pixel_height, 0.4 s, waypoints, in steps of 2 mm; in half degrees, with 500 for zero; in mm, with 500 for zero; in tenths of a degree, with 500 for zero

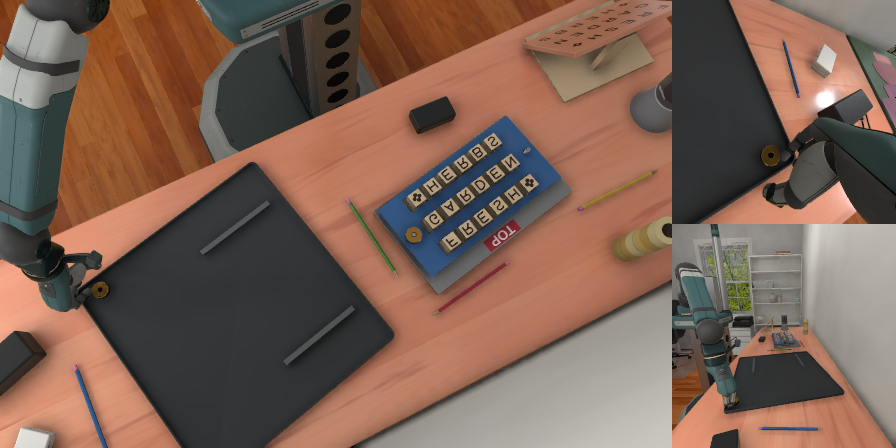R -456 1067 164, 17 91 37, -38 41 -83, 24, tips 15 20 124, 15 74 125, 7 44 74. Base. Camera 1849, 0 97 24, 100 0 0

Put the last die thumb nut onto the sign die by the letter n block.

R096277394500501500499t500500500i500500500m500500500 B500500500
